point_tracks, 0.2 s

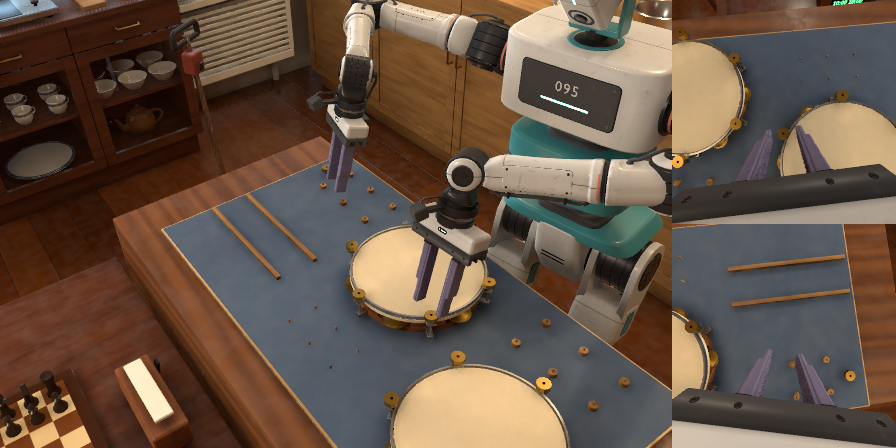R 1 -98 1490, -15 82 55, -33 -57 75, 44. L 169 137 1178, -16 87 48, -63 -46 62, 44. Base. Camera 953, -5 -78 -62
0: (344.2, 131.3, 1.423)
1: (340.3, 186.7, 1.466)
2: (331.0, 171.9, 1.514)
10: (446.6, 242.8, 1.121)
11: (417.8, 291.1, 1.198)
12: (443.8, 310.2, 1.158)
base: (0.000, 0.000, 0.000)

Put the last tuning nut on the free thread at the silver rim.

0: (336.7, 119.2, 1.462)
1: (336.2, 173.1, 1.508)
2: (327.7, 158.7, 1.556)
10: (443.3, 243.3, 1.117)
11: (417.1, 291.1, 1.197)
12: (444.6, 309.3, 1.159)
